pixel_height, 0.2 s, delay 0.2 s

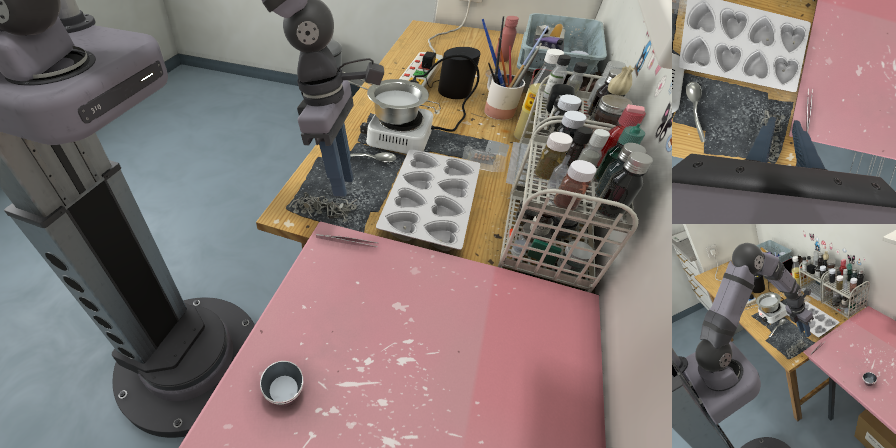R 6 478 588, 17 98 -6, -30 -1 -95, 32. Camera 581, -1 71 71, 100 1 0

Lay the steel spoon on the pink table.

R354149103501482500500
